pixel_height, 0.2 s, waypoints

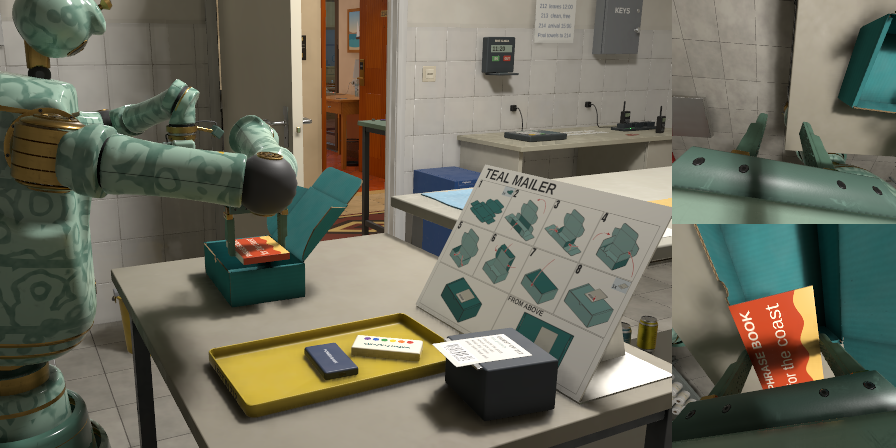R -155 370 1286, 0 100 -1, 92 1 38, 89. L -354 316 1574, -1 100 0, 29 1 -96, 46. Base. Camera 478, 0 25 97, 100 0 0

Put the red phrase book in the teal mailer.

R250239108501500500495 L184189162500500500500 B500500500
